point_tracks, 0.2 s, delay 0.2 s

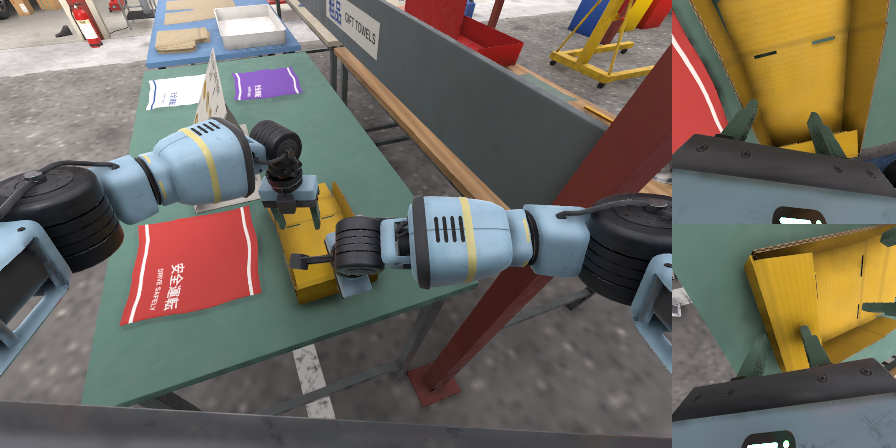R 6 102 621, -13 33 93, -30 -91 28, 45. L -82 -2 685, 11 66 74, 99 0 -15, 70. Base. Camera 1395, 0 -67 -75
0: (347.8, 259.7, 0.509)
1: (342.9, 288.0, 0.612)
2: (333.2, 257.5, 0.630)
10: (286.2, 181.9, 0.596)
11: (318.1, 222.2, 0.678)
12: (279.5, 222.2, 0.692)
base: (0.000, 0.000, 0.000)

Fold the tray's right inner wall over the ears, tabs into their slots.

0: (346.5, 259.2, 0.516)
1: (342.3, 289.7, 0.615)
2: (332.8, 261.1, 0.636)
10: (286.1, 181.9, 0.596)
11: (318.1, 222.1, 0.678)
12: (279.4, 222.2, 0.692)
